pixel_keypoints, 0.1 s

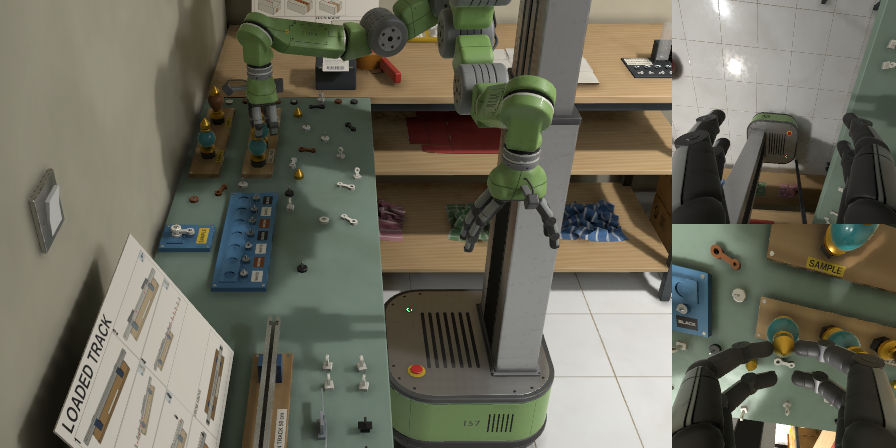R -176 -223 1985, 1 83 56, -24 -54 80, 19, tips 18 -17 131, 18 18 131, -18 15 131, -18 -15 131. L 300 23 1414, 0 83 56, -100 4 -5, 126, tips 18 74 147, 18 -74 147, -18 -74 147, -18 74 147. Base. Camera 1016, -1 -83 -56

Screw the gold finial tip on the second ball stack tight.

R424294500429367502426358499t500500499i500495497m500497498r500503498 L679430500 B500500500
